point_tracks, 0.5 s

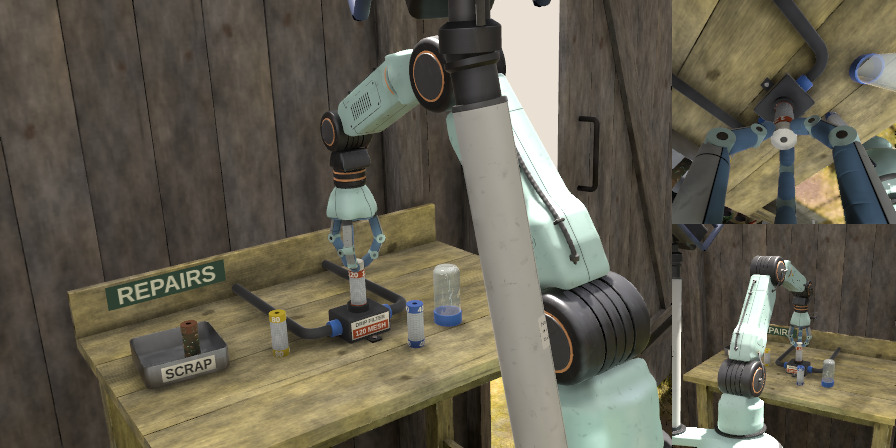R 37 72 1394, 7 96 27, 71 14 -69, 22, tips 0 -19 145, 19 5 145, -14 12 145. Base. Camera 1426, -7 -96 -28
0: (350.3, 199.2, 1.361)
1: (346.4, 259.1, 1.409)
2: (362.9, 263.1, 1.379)
3: (0.000, -0.019, 0.145)
4: (0.019, 0.005, 0.145)
5: (-0.014, 0.012, 0.145)
base: (0.000, 0.000, 0.000)

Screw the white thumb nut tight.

0: (350.2, 199.3, 1.361)
1: (345.0, 259.1, 1.410)
2: (364.4, 263.2, 1.378)
3: (0.000, -0.023, 0.146)
4: (0.022, 0.007, 0.145)
5: (-0.017, 0.014, 0.145)
